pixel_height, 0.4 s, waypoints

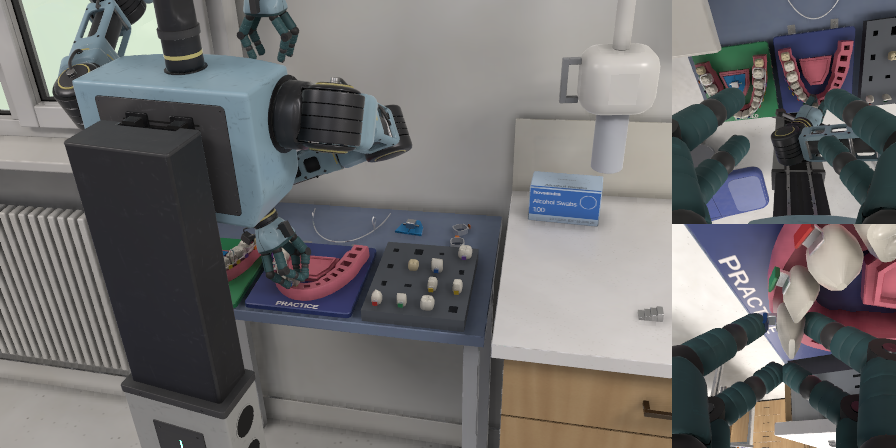R -149 844 1242, 39 89 -23, 53 -2 85, 20, tips 18 -18 130, 19 18 131, -19 5 127, -19 -7 127. L -171 432 1472, 0 100 0, 92 0 -40, 50, tips 19 33 131, 19 -33 131, -19 -33 131, -19 33 131. Base. Camera 913, -4 50 86, 100 8 0

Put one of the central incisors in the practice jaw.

R296278064500500500485t500513495i500478491m500490495r500509495 L270051480500500500501t500500500i500499500m500499500r500500500 B500500500
